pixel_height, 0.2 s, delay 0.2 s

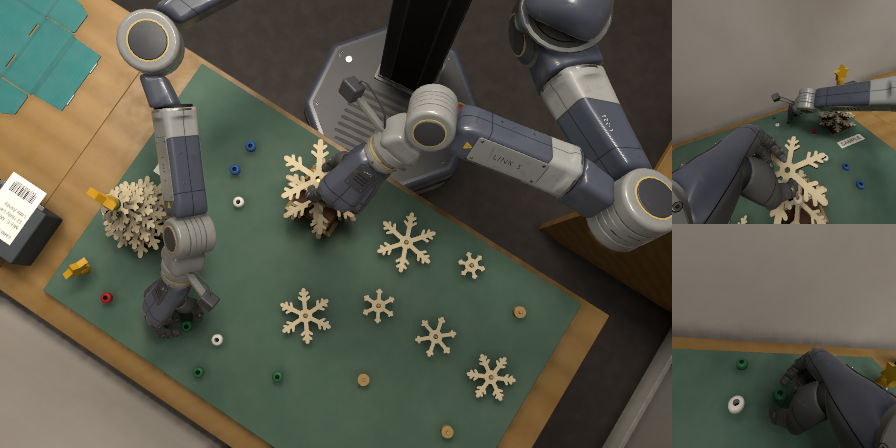R -284 1145 -51, 20 91 -37, -84 -4 -55, 20, tips 15 23 124, 15 71 126, 7 44 74, -10 40 66, -21 39 60. L -27 941 186, -38 90 20, 54 5 84, 15, tips 15 -25 124, 15 -67 125, 7 -44 68, -10 -41 61, -22 -40 55. Base. Camera 1173, 0 99 12, 100 0 0

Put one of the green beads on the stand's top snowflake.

R185324026500500500501t500500500i500500500m500500500r500500500l500500499 L318181226500500500486t500495499i501505498m500500501r500500500l500501500 B500500500
